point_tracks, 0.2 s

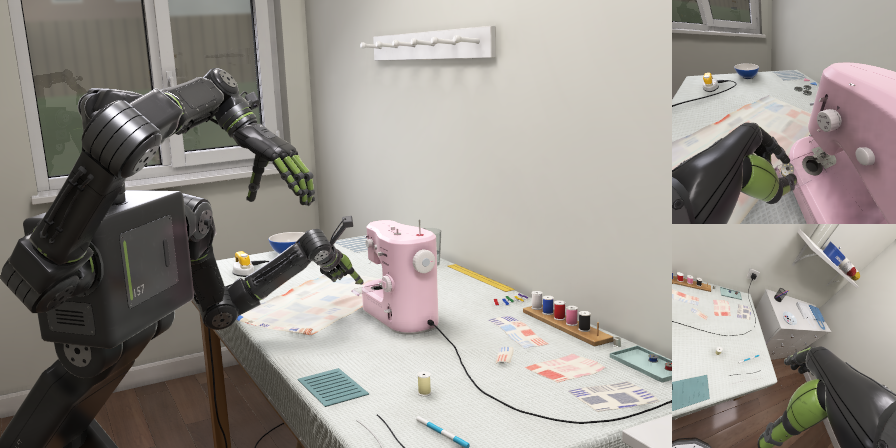R -103 -51 1324, 6 97 23, 93 3 -37, 96, tips 15 -12 123, 21 106 124, 4 106 125, -13 107 122, -28 104 102. L 58 149 1970, 66 66 36, 29 21 -93, 7, tips 15 -30 124, 16 -60 125, 7 -45 63, -10 -42 56, -22 -42 51. Camera 718, -6 -97 -23
0: (273.8, 129.8, 1.296)
1: (250.8, 194.5, 1.345)
2: (307.7, 195.7, 1.303)
3: (0.015, -0.012, 0.123)
4: (0.021, 0.106, 0.124)
5: (0.004, 0.106, 0.125)
6: (-0.013, 0.107, 0.122)
7: (-0.028, 0.104, 0.102)
10: (327.0, 249.0, 1.927)
11: (357.7, 278.8, 1.957)
12: (354.5, 276.0, 1.983)
13: (0.015, -0.030, 0.124)
14: (0.016, -0.060, 0.125)
15: (0.007, -0.045, 0.063)
16: (-0.010, -0.042, 0.056)
17: (-0.022, -0.042, 0.051)

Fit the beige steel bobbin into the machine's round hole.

0: (273.9, 129.8, 1.296)
1: (251.0, 194.5, 1.345)
2: (307.9, 195.7, 1.303)
10: (333.7, 249.5, 1.936)
11: (363.9, 278.7, 1.969)
12: (361.5, 276.7, 1.988)
13: (0.016, -0.041, 0.122)
14: (0.018, -0.050, 0.122)
16: (-0.011, -0.042, 0.057)
